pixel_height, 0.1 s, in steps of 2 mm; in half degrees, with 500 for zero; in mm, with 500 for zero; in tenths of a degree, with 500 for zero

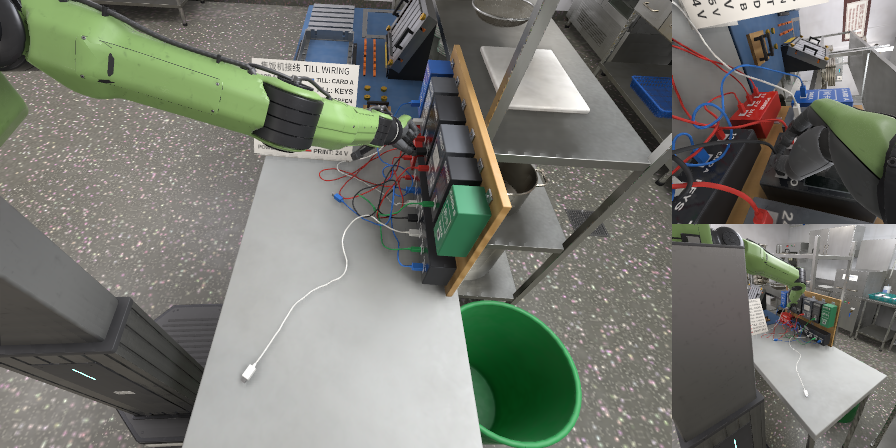R 226 600 714, 72 69 -1, 5 -3 100, 0, tips 22 42 123, 22 60 126, 7 44 63, -10 43 56. Base. Camera 1628, 2 79 61, 100 -2 0

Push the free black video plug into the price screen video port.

R418150515499502498500t495517493i498479491m500500500r500500500
